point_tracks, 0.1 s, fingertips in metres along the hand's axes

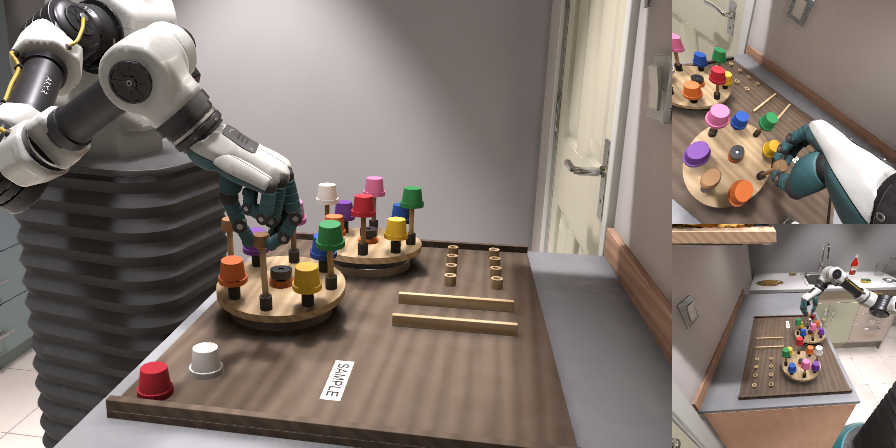R -84 13 772, 3 91 42, 100 -2 -3, 11, tips 15 30 124, 24 55 125, 6 58 125, -10 43 56, -22 42 51. Base. Camera 350, 0 -96 -26
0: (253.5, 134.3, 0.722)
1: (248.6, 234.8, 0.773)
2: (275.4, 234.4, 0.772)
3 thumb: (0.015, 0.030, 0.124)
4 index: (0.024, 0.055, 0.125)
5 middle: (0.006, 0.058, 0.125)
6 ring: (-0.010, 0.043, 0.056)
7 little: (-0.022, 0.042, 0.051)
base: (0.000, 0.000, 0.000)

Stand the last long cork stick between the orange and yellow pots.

0: (254.6, 144.8, 0.725)
1: (254.0, 243.8, 0.776)
2: (271.2, 243.6, 0.776)
3 thumb: (0.018, 0.050, 0.117)
4 index: (0.021, 0.043, 0.120)
5 middle: (0.006, 0.053, 0.123)
